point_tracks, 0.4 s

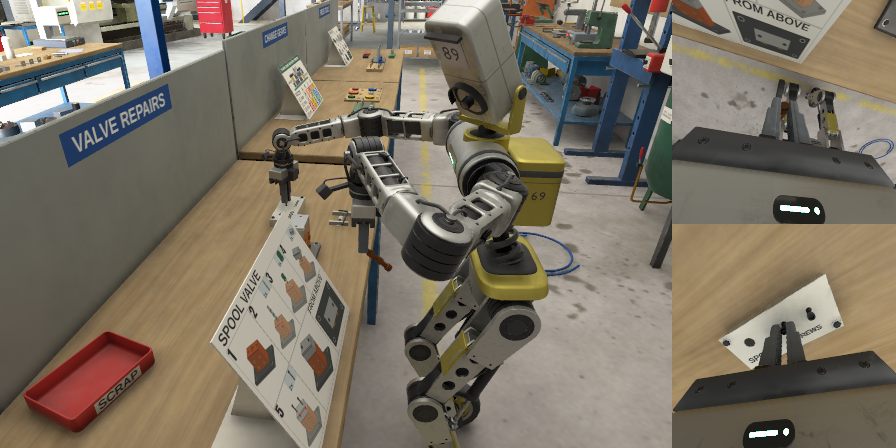R -169 -86 1583, 1 87 49, 45 -44 78, 9. L 59 45 1007, 0 88 48, 10 -48 87, 11. Base. Camera 742, -1 -88 -48
0: (282.7, 164.4, 1.525)
1: (282.8, 199.2, 1.572)
2: (287.3, 195.9, 1.594)
10: (363.8, 193.3, 0.949)
11: (362.7, 240.3, 1.020)
12: (362.1, 247.7, 0.993)
base: (0.000, 0.000, 0.000)

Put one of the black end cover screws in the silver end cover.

0: (281.9, 151.2, 1.501)
1: (282.6, 186.4, 1.552)
2: (285.9, 184.2, 1.567)
10: (363.8, 193.2, 0.949)
11: (362.6, 241.4, 1.015)
12: (362.2, 246.2, 0.998)
